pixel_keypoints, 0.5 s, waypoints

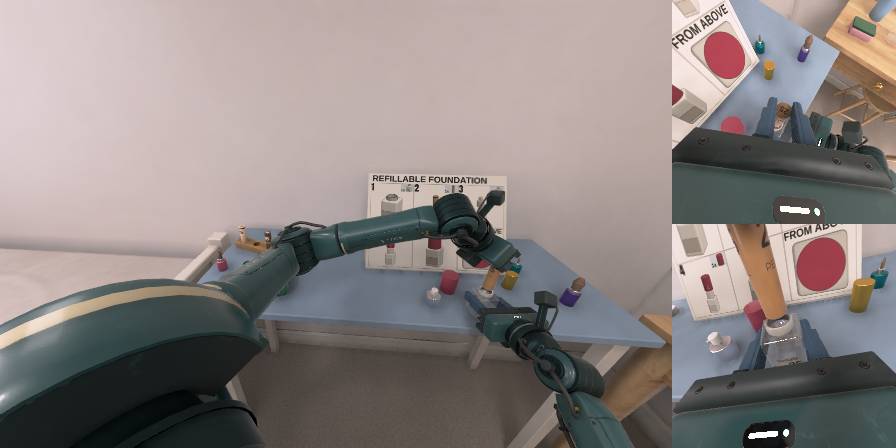R 355 179 552, -3 -27 96, 100 -1 3, 44. L 355 82 489, 73 46 51, 31 44 -84, 20. Base. Head 44 27. Camera 1212, 0 -89 -46

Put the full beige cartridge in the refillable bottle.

R682660500634607501650606499 L637524507665565515653553497 B500500500
